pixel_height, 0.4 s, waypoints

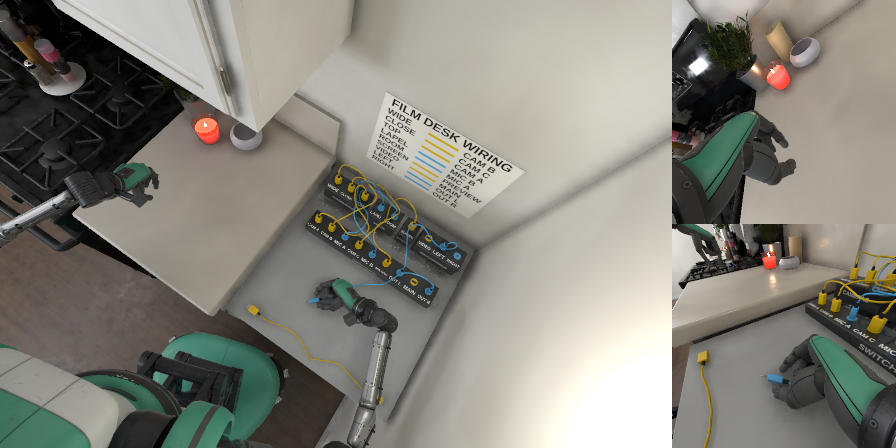R 35 1008 149, -66 74 -14, -21 -1 98, 9, tips 15 29 124, 15 64 125, 6 43 75, -9 40 66, -21 39 60. L -443 896 425, 0 100 -1, -26 -1 -96, 9, tips 15 -30 124, 15 -65 125, 6 -43 74, -10 -40 66, -21 -39 60. Base. Camera 1028, 8 93 36, 100 -8 0

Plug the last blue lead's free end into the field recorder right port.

R317299010500499500501t500499500i500500500m500500500r500500500l500500500 L151190132500500500501t500500500i499500500m500500500r500500500l501500499 B500500500
